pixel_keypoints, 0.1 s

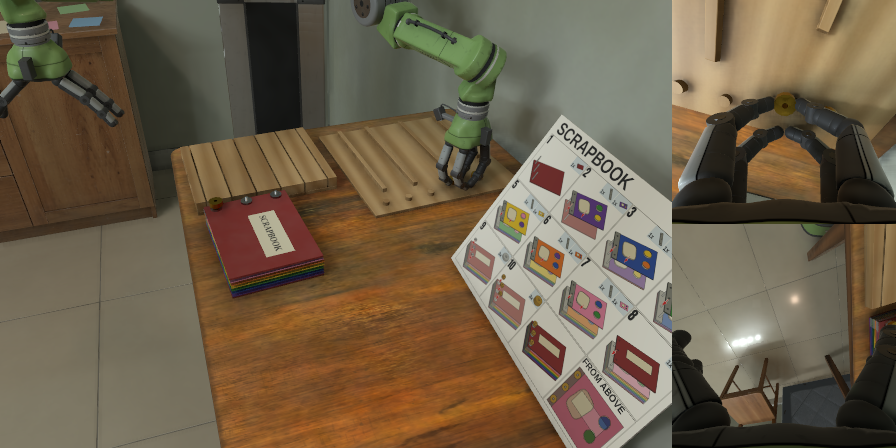R -489 -175 1010, 0 81 59, 100 -2 3, 126, tips 18 -100 127, 18 103 129, -18 101 129, -18 -103 128. L 260 -90 1186, -1 81 59, 79 -35 50, 19, tips 18 18 146, 18 -17 146, -18 -7 143, -18 9 142. Base. Camera 654, 0 -81 -59

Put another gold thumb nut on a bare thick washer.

R203252500t500499499i500500500m500501500r500500500 L632356500628431497619436503t500489497i500514496m500504500r500497500 B500500500
